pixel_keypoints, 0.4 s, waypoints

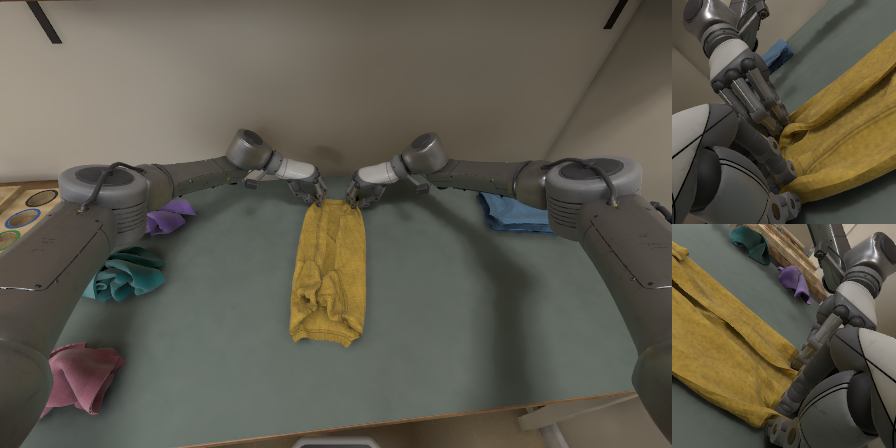R 66 -54 802, -25 62 75, -97 -17 -18, 0, tips 18 48 132, 18 63 135, 6 61 135, -11 56 131. L -65 -67 817, 25 62 75, -97 17 18, 0, tips 19 -49 131, 26 -63 136, 6 -62 135, -12 -56 132. Base. Head 0 46. Camera 1341, 0 -69 -72

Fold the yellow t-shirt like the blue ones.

R538409426526461435519460435t503529484i503477490m500491495r500501500 L460403427472455436478453436t503473485i496523490m500512494r500500500 B501500500 E501498
